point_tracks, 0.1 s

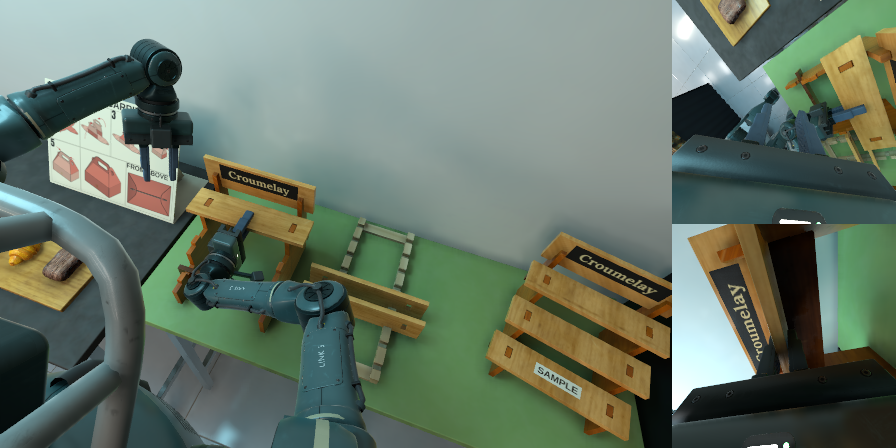R -210 -13 877, 30 -73 62, -9 62 78, 12. L -345 -99 713, -25 79 56, 86 -9 50, 34. Base. Camera 859, 9 -62 -78
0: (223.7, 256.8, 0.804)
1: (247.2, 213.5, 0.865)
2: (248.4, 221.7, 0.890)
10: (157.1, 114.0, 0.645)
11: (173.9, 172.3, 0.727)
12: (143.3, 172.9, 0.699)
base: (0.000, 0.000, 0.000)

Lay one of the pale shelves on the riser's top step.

0: (223.7, 256.8, 0.804)
1: (246.9, 211.8, 0.860)
2: (248.6, 223.2, 0.894)
